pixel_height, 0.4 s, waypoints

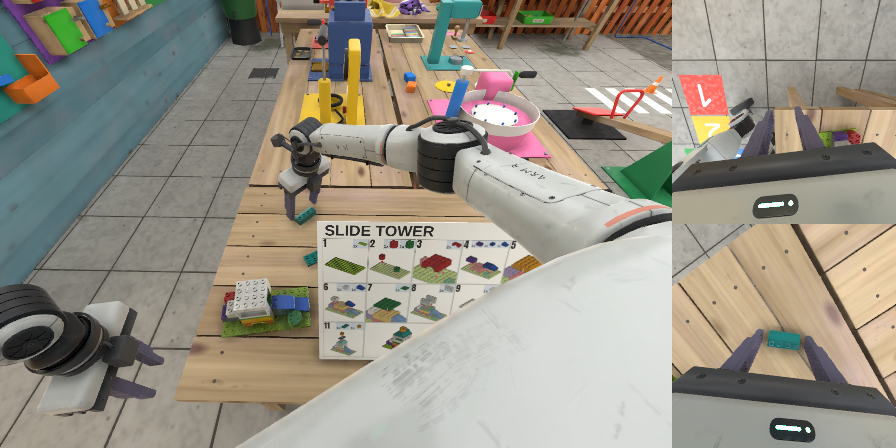R -98 569 539, -15 98 14, 68 0 73, 77. L -325 534 99, 0 100 0, -13 0 99, 40. Base. Head -29 50. Camera 611, 0 77 64, 100 0 0

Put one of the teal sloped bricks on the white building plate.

R302211020500500500500 L149376078 B500500500
